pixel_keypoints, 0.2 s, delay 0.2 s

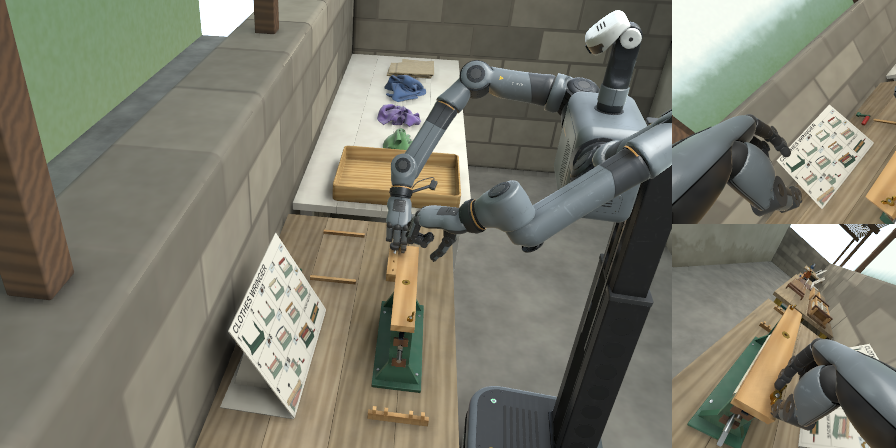R 186 61 1759, -2 87 50, -21 48 -85, 5, tips 16 31 124, 25 61 125, 6 44 75, -13 40 67. L 179 48 1271, -27 74 62, 85 49 -21, 26, tips 16 -18 124, 26 -75 125, 6 -44 75, -13 -40 67. Base. Camera 1225, 2 -85 -53

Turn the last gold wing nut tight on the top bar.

R568475500564528498562531503t501501500i500499500m500500500r500500501 L607468500593540501576526500t500500500i500500500m500500500r500500500 B500500500
